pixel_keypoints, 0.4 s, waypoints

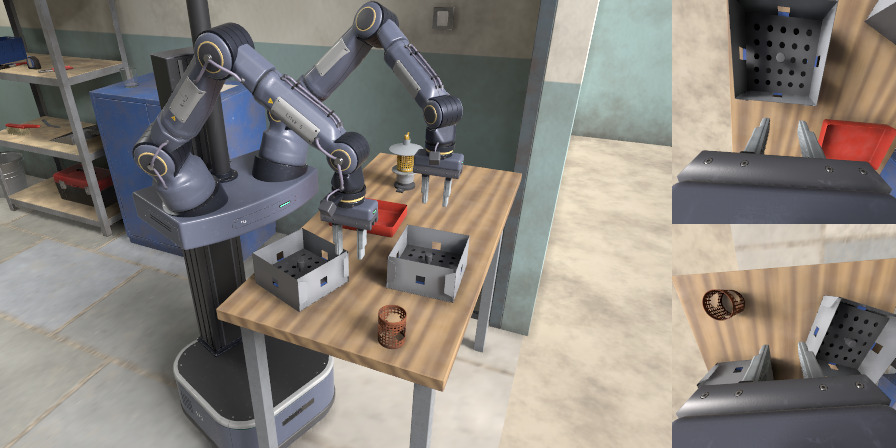R 30 56 1086, 3 87 50, -91 -18 37, 40. L 248 -61 1261, 2 87 49, -92 -18 35, 40. Base. Camera 742, -3 -87 -49

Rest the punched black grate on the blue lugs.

done
